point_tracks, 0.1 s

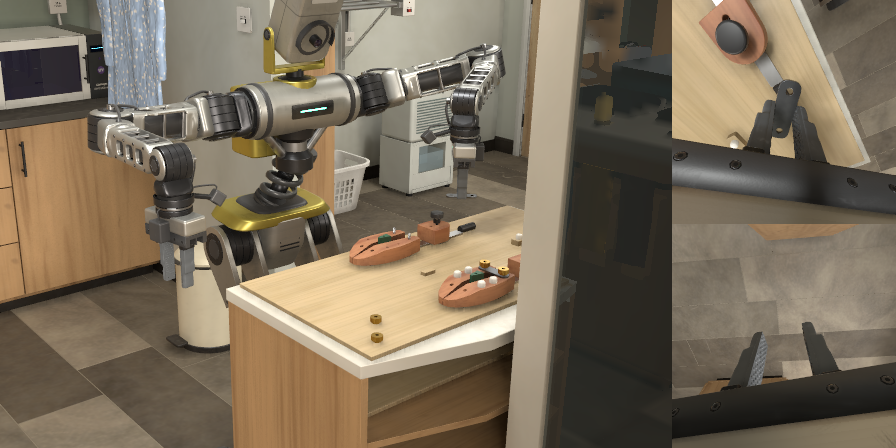R -279 93 1578, -1 94 33, 75 22 -62, 40. L 288 -74 2047, 0 94 33, 9 -33 94, 21. Base. Camera 712, 1 -94 -33
0: (173.6, 211.1, 1.538)
1: (166.4, 271.2, 1.596)
2: (188.2, 280.1, 1.559)
10: (463.2, 139.9, 2.007)
11: (460.4, 188.3, 2.066)
12: (461.1, 193.6, 2.028)
base: (0.000, 0.000, 0.000)

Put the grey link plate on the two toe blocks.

0: (173.5, 211.4, 1.538)
1: (166.3, 271.5, 1.596)
2: (188.1, 280.4, 1.559)
10: (444.4, 144.7, 1.968)
11: (443.0, 195.4, 2.016)
12: (440.8, 198.0, 1.998)
